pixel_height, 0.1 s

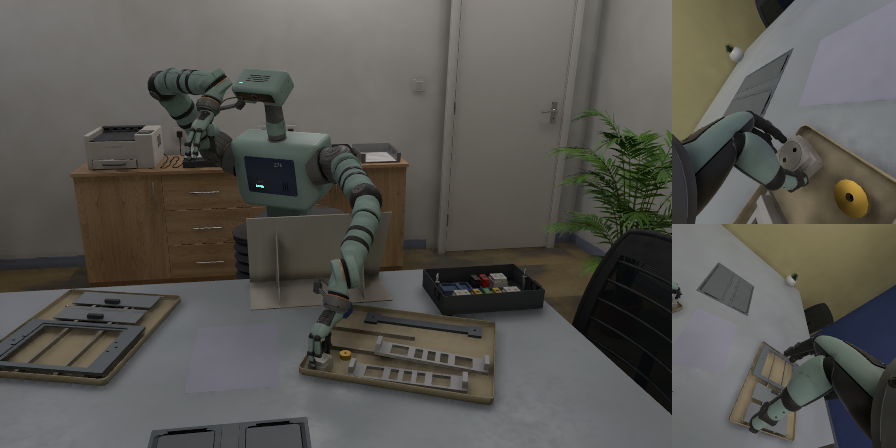R -357 293 1505, 0 100 0, -39 0 -92, 81, tips 13 -10 103, 18 89 104, 3 90 105. L -36 703 1149, 0 100 1, 48 -1 88, 31, tips 13 -9 104, 13 -69 105, 5 -36 62. Base. Camera 742, 0 31 95, 100 0 0

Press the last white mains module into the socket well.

R203153448500500500500 L320356040500500500499t500500500i500500500m499500500 B500500500
